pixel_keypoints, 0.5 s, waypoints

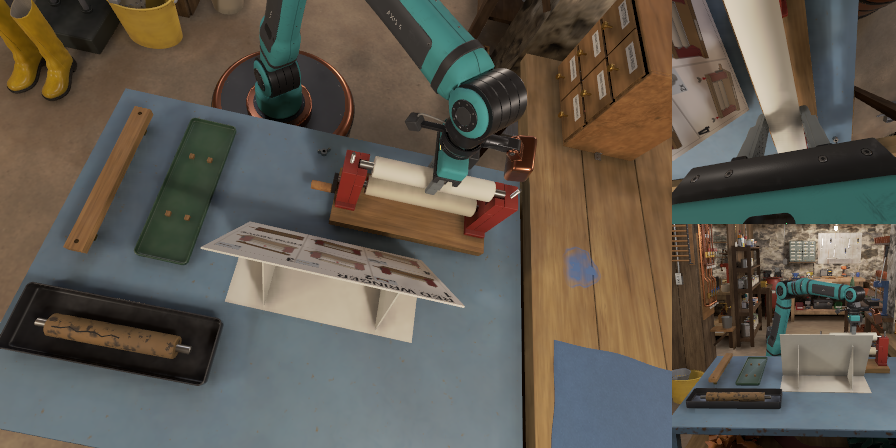R 199 -94 727, -10 36 93, 18 -91 37, 43. Camera 805, 10 -36 -93

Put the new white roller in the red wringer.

R616387518592451518593419512
